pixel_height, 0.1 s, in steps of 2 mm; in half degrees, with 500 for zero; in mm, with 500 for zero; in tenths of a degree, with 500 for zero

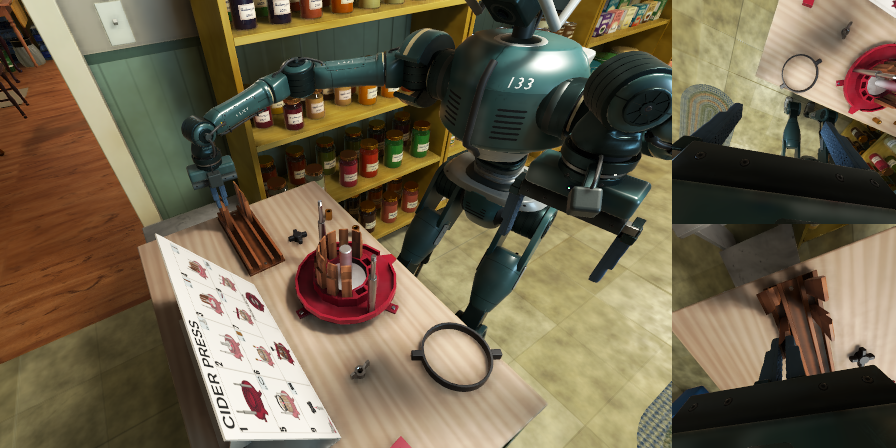R -332 568 750, 0 100 1, 89 0 45, 6. L 277 342 331, 1 100 0, -68 0 74, 110. Base. Camera 1438, -2 66 75, 100 4 0

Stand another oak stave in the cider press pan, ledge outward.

R220199438500500500494 L549246548 B500500500
